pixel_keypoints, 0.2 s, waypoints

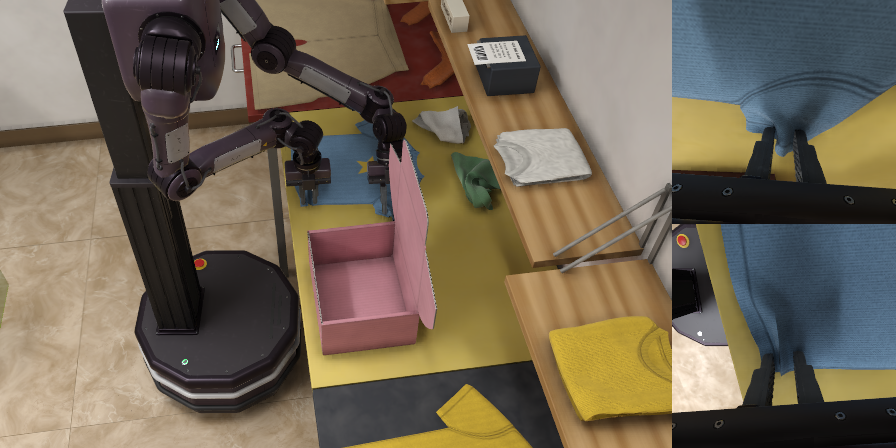R -69 -65 1900, 0 66 75, 100 -7 6, 19. L 138 -39 1870, 3 95 32, 100 -4 3, 19. Base. Camera 1397, -1 -66 -75

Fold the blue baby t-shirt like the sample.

R473412501468463501480461501 L553409502559477502546478502 B500500500
